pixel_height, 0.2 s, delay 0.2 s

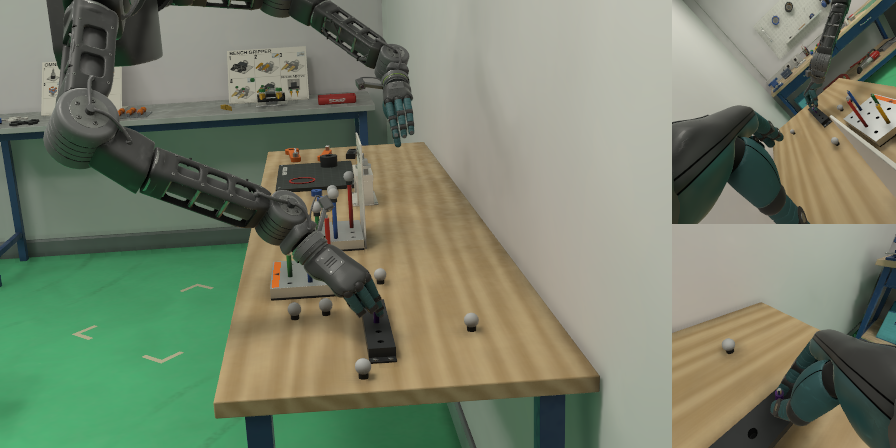R 33 539 1401, 44 86 26, 50 1 -86, 0, tips 15 35 125, 16 57 126, 6 43 74, -10 40 66. L 119 342 1937, 8 93 -35, 3 34 94, 96, tips 15 12 123, 21 -106 124, 4 -106 125, -13 -107 122. Camera 585, -2 27 96, 100 6 0

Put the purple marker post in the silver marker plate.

R373302056500500500499t501512496i502489496m501500495r500500495 L397137243
